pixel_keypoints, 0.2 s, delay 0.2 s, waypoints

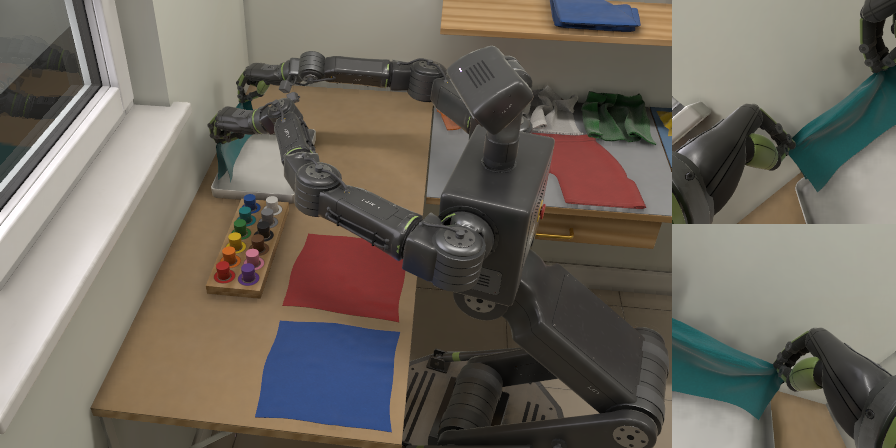R -243 -337 2033, -47 59 66, -81 -59 -6, 0, tips 16 49 121, 24 53 124, 6 53 124, -10 43 56, -22 42 51. L -279 -209 1879, -43 56 71, 81 58 4, 0, tips 13 -47 120, 23 -45 124, 5 -58 123, -10 -43 56, -22 -42 51. Base. Camera 1141, -1 -78 -62

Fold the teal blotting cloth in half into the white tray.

R426264501411315500405309500t502515491i497490495m499492495r500500500l500500500 L403325500390377500383370500t505485493i496512494m501508496r500500500l500500500 B500500500
